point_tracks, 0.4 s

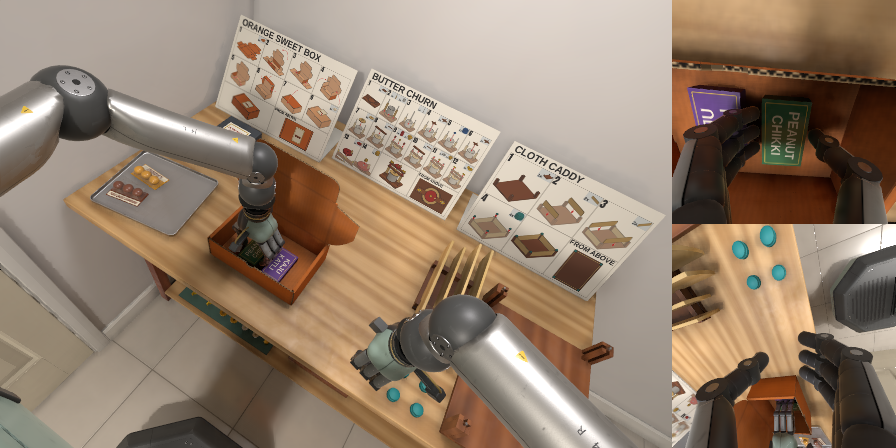R 79 243 673, -18 40 90, -70 59 -40, 34, tips 0 -27 145, 23 25 147, 0 25 146, -23 25 146. L -203 60 919, -18 58 79, -85 -49 17, 56, tips 0 37 145, 23 -36 147, 0 -36 147, -23 -36 147. Base. Camera 828, 19 -58 -79
0: (399.4, 346.8, 0.565)
1: (386.7, 342.2, 0.684)
2: (367.9, 363.3, 0.662)
3: (0.000, -0.027, 0.145)
4: (0.023, 0.025, 0.147)
5: (0.000, 0.025, 0.146)
6: (-0.023, 0.025, 0.146)
10: (255.9, 218.8, 0.824)
11: (243.5, 239.2, 0.925)
12: (267.6, 254.1, 0.912)
13: (0.000, 0.037, 0.145)
14: (0.023, -0.036, 0.147)
15: (0.000, -0.036, 0.147)
16: (-0.023, -0.036, 0.147)
base: (0.000, 0.000, 0.000)

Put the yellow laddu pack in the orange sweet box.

0: (399.3, 346.8, 0.565)
1: (386.7, 342.2, 0.684)
2: (368.0, 363.3, 0.662)
5: (0.000, 0.024, 0.146)
6: (-0.023, 0.024, 0.147)
10: (255.4, 214.2, 0.810)
11: (242.8, 235.3, 0.911)
12: (267.5, 250.6, 0.898)
13: (0.000, 0.038, 0.145)
